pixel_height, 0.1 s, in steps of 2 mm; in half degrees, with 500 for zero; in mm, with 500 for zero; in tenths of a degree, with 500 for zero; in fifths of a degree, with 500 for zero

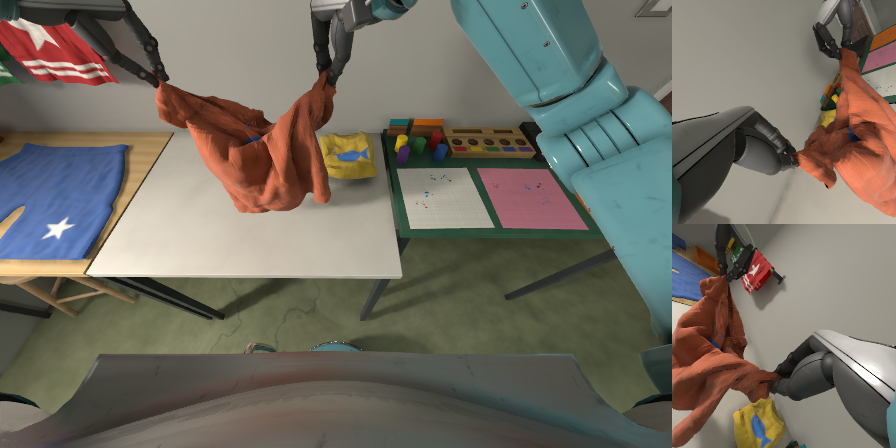R -12 177 408, -15 97 21, -59 -26 76, 0, tips 16 36 125, 22 51 126, 7 51 126. L -293 175 402, 15 97 21, -56 26 -78, 0, tips 16 -37 125, 21 -52 126, 4 -48 125. Base. Head 0 57. Camera 1366, 0 84 54, 100 0 0

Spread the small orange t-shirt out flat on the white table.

R327057605500500500500t503537482i496474487m498487492 L145058606500500500500t503463481i498524488m501511494 B500500500 E499500
